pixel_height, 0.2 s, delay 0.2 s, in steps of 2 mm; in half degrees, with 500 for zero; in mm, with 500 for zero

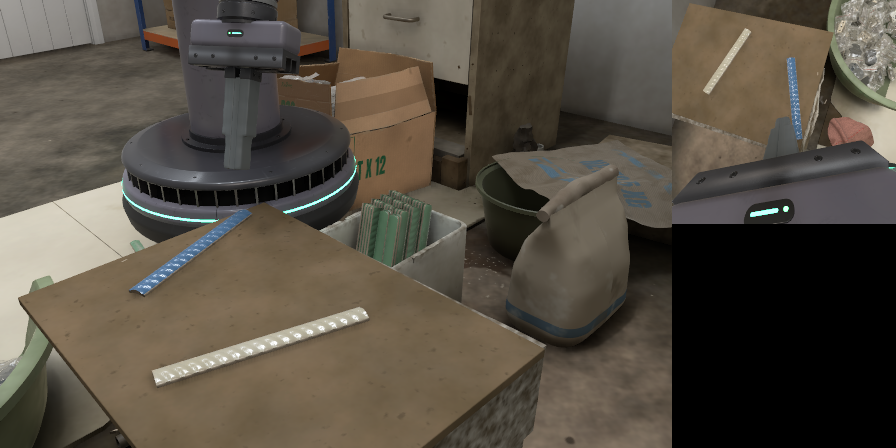R -118 256 647, -12 92 -36, -94 1 33, 0. Camera 653, -2 47 88, 100 4 0

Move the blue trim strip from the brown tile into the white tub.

R237160196497502501536
